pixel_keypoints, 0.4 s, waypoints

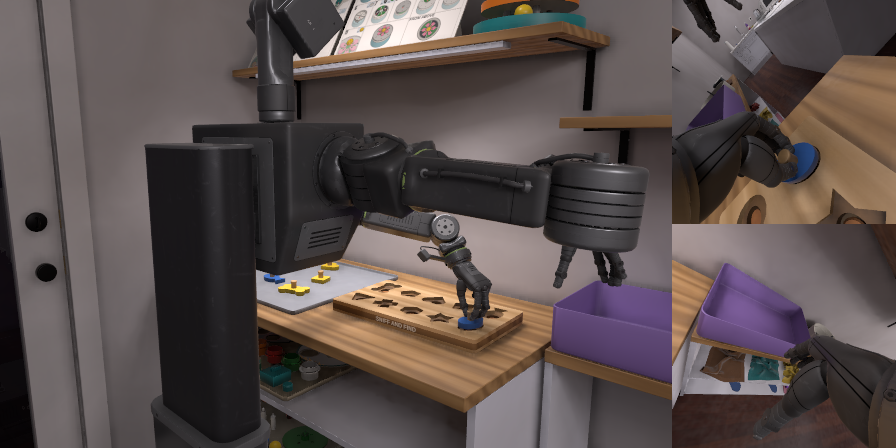R 430 98 914, 1 98 18, 97 -5 23, 81, tips 13 -10 103, 18 89 104, 3 90 105, -11 90 102, -24 88 86. L 307 205 1198, 1 98 17, -60 -14 79, 9, tips 12 -28 104, 20 -49 105, 5 -50 105, -9 -35 47, -18 -35 43. Base. Camera 480, -1 -98 -18

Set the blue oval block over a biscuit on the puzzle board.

R750481500 L635561501630636498637639504t500491498i499507498m500504498r500500500l500500500 B500500500
